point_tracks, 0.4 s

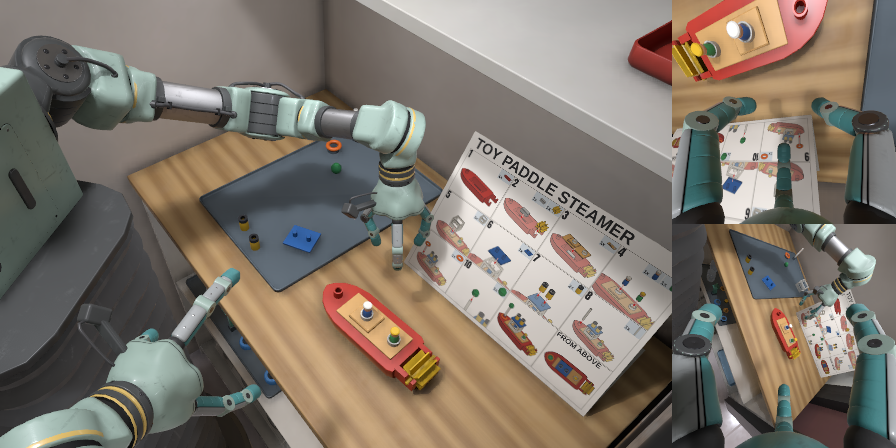R -148 132 632, 28 -23 93, 95 -7 -30, 142, tips 0 -82 147, 71 41 147, -71 41 147. L 112 42 992, 7 80 60, -82 -29 49, 71, tips 0 44 147, 38 -22 147, -38 -22 146. Base. Camera 881, -1 -67 -74
0: (145.6, 390.7, 0.520)
1: (148.9, 337.0, 0.656)
2: (271.9, 336.5, 0.607)
3: (0.000, -0.082, 0.147)
4: (0.071, 0.041, 0.147)
5: (-0.071, 0.041, 0.147)
10: (396.0, 191.4, 0.920)
11: (375.1, 238.3, 1.014)
12: (418.8, 254.1, 0.970)
13: (0.000, 0.044, 0.147)
14: (0.038, -0.022, 0.147)
15: (-0.038, -0.022, 0.146)
base: (0.000, 0.000, 0.000)

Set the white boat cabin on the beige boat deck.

0: (145.6, 390.0, 0.520)
1: (149.0, 336.6, 0.656)
2: (271.9, 336.1, 0.607)
10: (389.3, 149.7, 0.993)
11: (373.8, 206.0, 1.070)
12: (420.1, 206.3, 1.039)
14: (0.038, -0.021, 0.146)
